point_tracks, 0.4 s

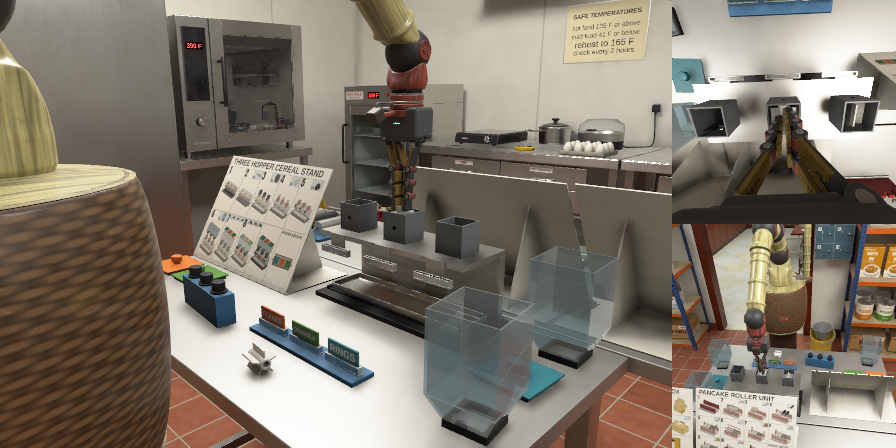R 132 -44 1022, 1 97 24, -68 -17 72, 2. Base. Camera 435, -2 -97 -24
0: (404.6, 137.9, 0.994)
1: (407.5, 201.1, 1.014)
2: (398.7, 199.5, 1.030)
base: (0.000, 0.000, 0.000)

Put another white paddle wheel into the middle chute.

0: (404.8, 143.5, 0.996)
1: (407.3, 206.4, 1.018)
2: (399.4, 204.9, 1.032)
